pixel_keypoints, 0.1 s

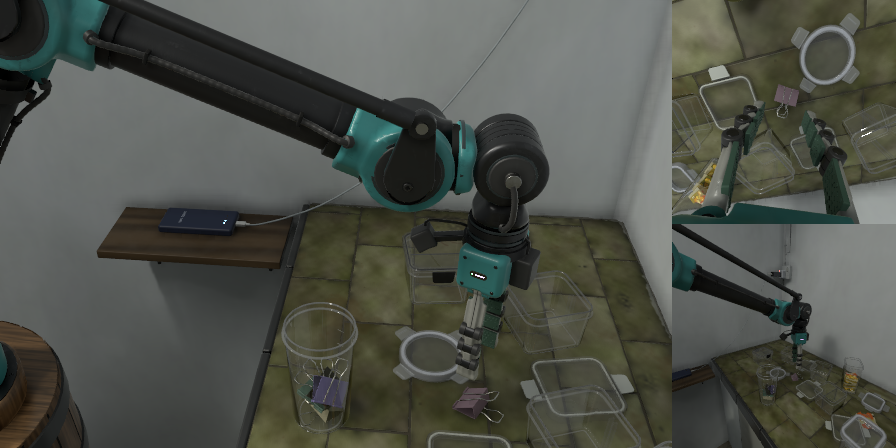R 172 149 848, 0 84 55, 53 -46 71, 52. Camera 693, 0 -84 -55

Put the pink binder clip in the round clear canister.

R657598520632738521658688517
